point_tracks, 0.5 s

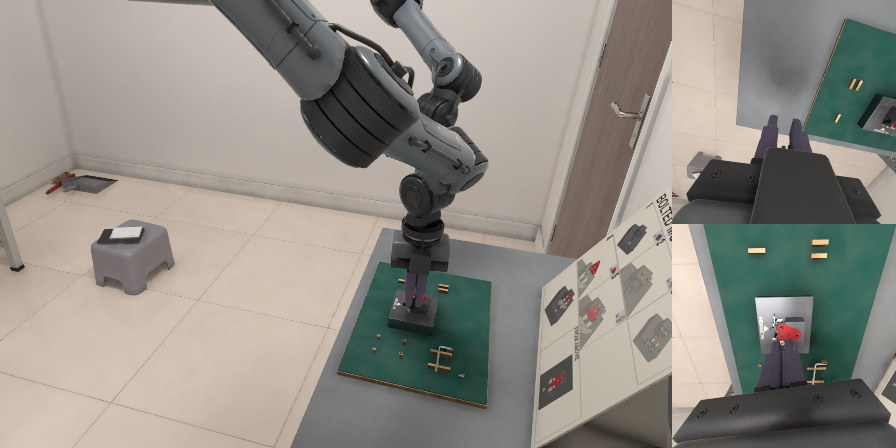R 139 130 919, -3 87 49, 99 8 -8, 6. L 188 -35 1110, -3 87 49, -22 47 -85, 20. Base. Camera 629, 3 -87 -49
0: (420.2, 237.9, 0.861)
1: (405.6, 295.0, 0.920)
2: (420.1, 296.3, 0.918)
10: (428.9, 154.7, 1.052)
11: (421.6, 211.0, 1.094)
12: (423.0, 202.8, 1.127)
base: (0.000, 0.000, 0.000)

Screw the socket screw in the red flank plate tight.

0: (413.9, 235.1, 0.868)
1: (404.7, 289.4, 0.935)
2: (409.4, 295.9, 0.918)
10: (428.7, 154.6, 1.052)
11: (421.5, 210.9, 1.093)
12: (422.9, 202.8, 1.127)
